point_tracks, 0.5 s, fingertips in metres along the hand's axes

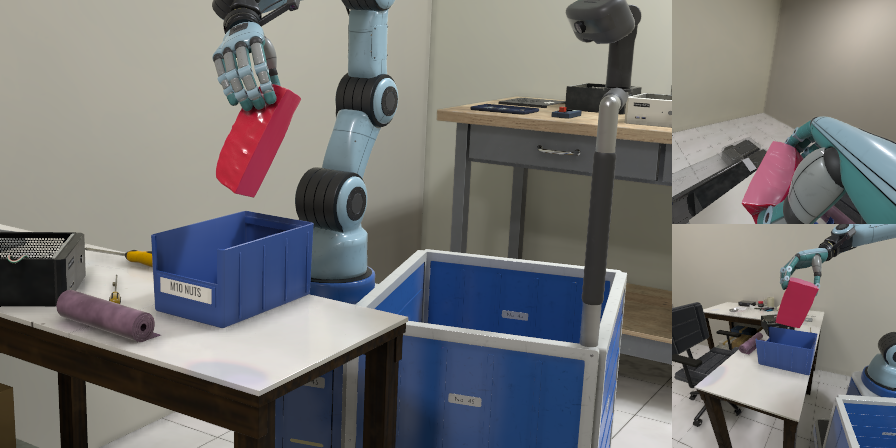R -105 -204 1644, 34 93 -10, -18 -4 -98, 85, tips 19 3 149, 25 105 150, 5 106 149, -15 104 145, -33 103 130. Camera 520, 2 -97 -23
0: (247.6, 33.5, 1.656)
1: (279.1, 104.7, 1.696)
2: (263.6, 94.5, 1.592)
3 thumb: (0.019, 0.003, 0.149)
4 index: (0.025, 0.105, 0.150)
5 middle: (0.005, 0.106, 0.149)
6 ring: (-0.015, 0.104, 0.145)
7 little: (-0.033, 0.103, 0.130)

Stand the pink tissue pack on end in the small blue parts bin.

0: (217.8, 54.8, 1.697)
1: (267.5, 111.7, 1.714)
2: (238.0, 112.1, 1.635)
3 thumb: (0.018, 0.013, 0.149)
4 index: (0.025, 0.100, 0.150)
5 middle: (0.005, 0.104, 0.149)
6 ring: (-0.015, 0.102, 0.145)
7 little: (-0.033, 0.104, 0.130)
